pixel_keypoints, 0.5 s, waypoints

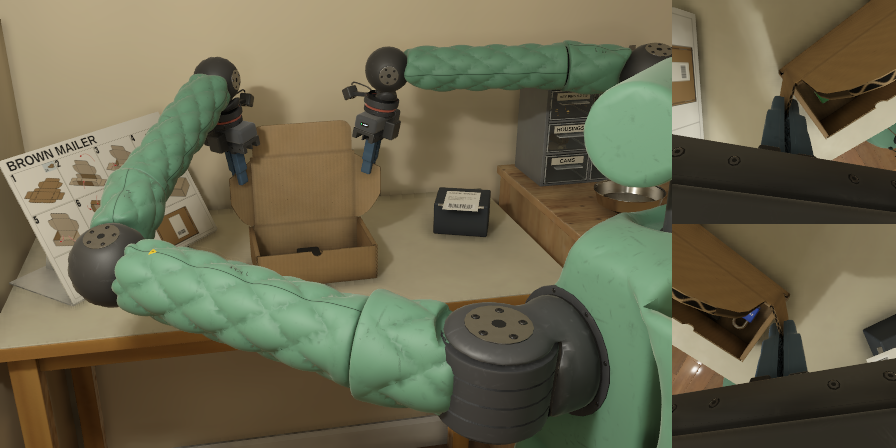R 67 -119 1602, -16 87 46, 50 -33 80, 2. L -193 -94 1560, 15 84 52, 79 22 -58, 2. Camera 698, -2 -92 -38

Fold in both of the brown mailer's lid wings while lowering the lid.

R530340481517419492531417488 L407354488420433497406433490
